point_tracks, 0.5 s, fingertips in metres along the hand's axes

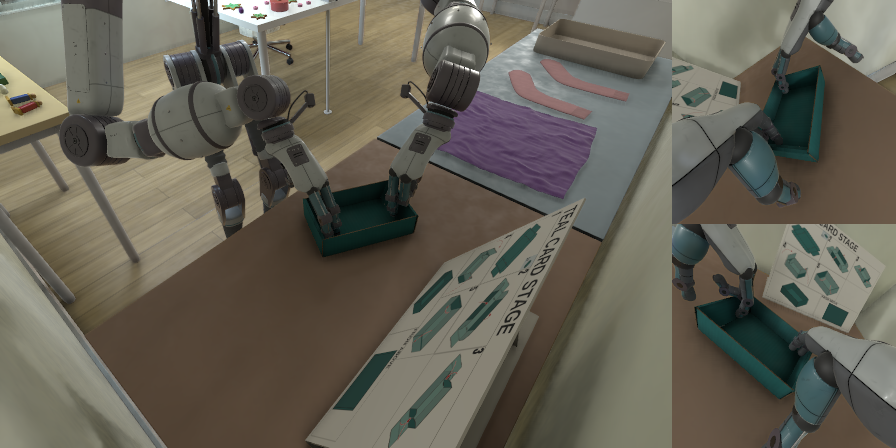R -56 -35 831, 1 66 75, 54 63 -56, 119, tips 21 -33 141, 30 148 141, 4 149 142. L 156 -63 856, 3 66 75, 56 -64 53, 49, tips 21 -11 153, 21 -106 155, 8 -54 100. Base. Camera 596, 2 -71 -71
0: (306.4, 165.5, 0.741)
1: (294.9, 189.1, 0.870)
2: (326.4, 227.1, 0.792)
3 thumb: (0.021, -0.033, 0.141)
4 index: (0.030, 0.148, 0.141)
5 middle: (0.004, 0.149, 0.142)
10: (409.2, 153.7, 0.766)
11: (409.9, 186.5, 0.874)
12: (396.0, 204.6, 0.837)
13 thumb: (0.021, -0.011, 0.153)
14 index: (0.021, -0.106, 0.155)
15 middle: (0.008, -0.054, 0.100)
base: (0.000, 0.000, 0.000)

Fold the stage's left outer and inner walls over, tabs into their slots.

0: (306.5, 165.6, 0.742)
1: (295.1, 189.0, 0.871)
2: (326.4, 227.0, 0.794)
3 thumb: (0.022, -0.032, 0.140)
4 index: (0.030, 0.148, 0.142)
5 middle: (0.006, 0.148, 0.143)
10: (408.8, 154.2, 0.768)
11: (409.4, 186.7, 0.877)
12: (395.5, 204.8, 0.840)
13 thumb: (0.021, -0.010, 0.153)
14 index: (0.022, -0.106, 0.155)
15 middle: (0.009, -0.055, 0.093)
